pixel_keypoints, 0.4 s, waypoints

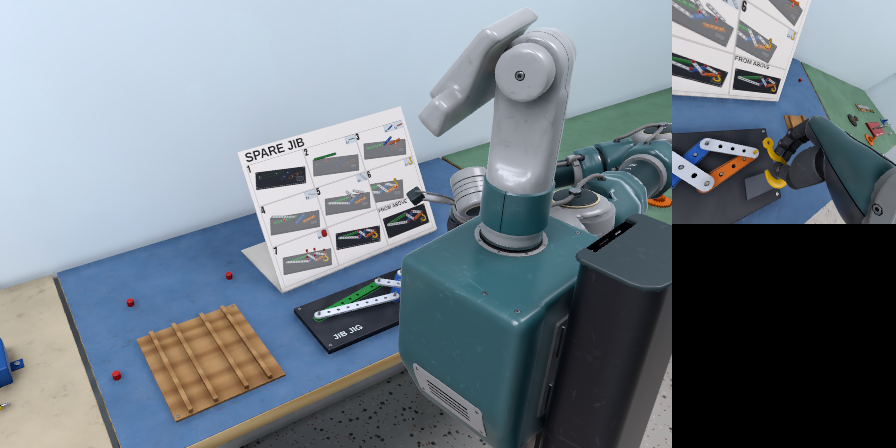R 247 53 1309, 2 85 53, 17 -52 83, 6, tips 15 36 124, 24 57 125, 7 56 125, -10 42 58, -22 41 53. Base. Camera 1615, -2 -85 -53

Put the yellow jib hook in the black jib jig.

R621480502616558505616550500t500506498i499498499m500496498r500498501l501499501 B500499499
